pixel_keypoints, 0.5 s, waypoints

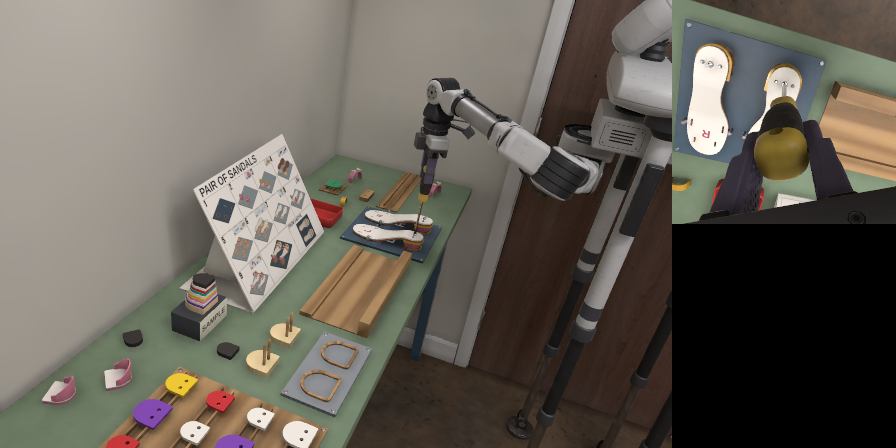R 237 -125 1431, -10 88 47, 11 48 -87, 31. Base. Camera 761, 11 -88 -47

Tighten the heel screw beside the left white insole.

R597359498587420495590429501 B500500500
